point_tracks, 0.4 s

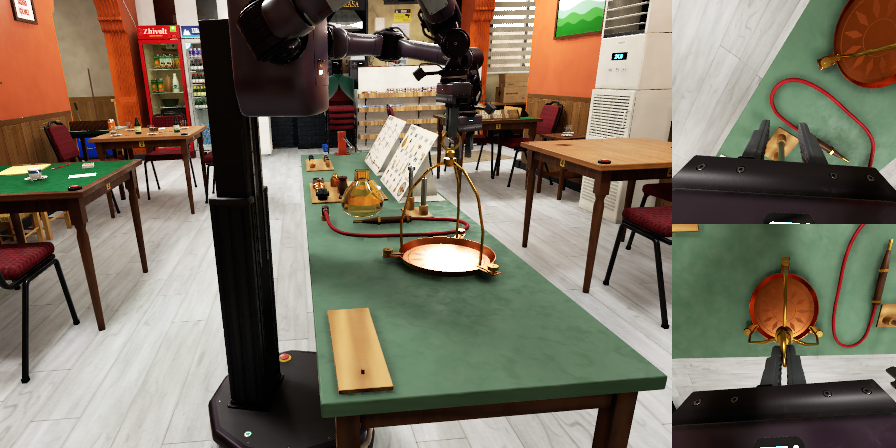R 292 -232 1168, 3 95 30, -15 -30 94, 6. L 402 -220 1461, 2 95 30, -82 19 -53, 37. Base. Camera 492, -3 -95 -31
0: (452.4, 81.9, 1.132)
1: (452.3, 131.9, 1.156)
2: (448.3, 130.8, 1.181)
10: (464.2, 114.7, 1.425)
11: (455.8, 154.5, 1.446)
12: (467.9, 152.5, 1.476)
base: (0.000, 0.000, 0.000)

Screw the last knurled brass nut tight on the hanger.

0: (452.1, 81.8, 1.132)
1: (448.8, 131.7, 1.160)
2: (450.9, 130.8, 1.177)
10: (464.2, 114.7, 1.424)
11: (455.7, 154.4, 1.446)
12: (467.9, 152.5, 1.476)
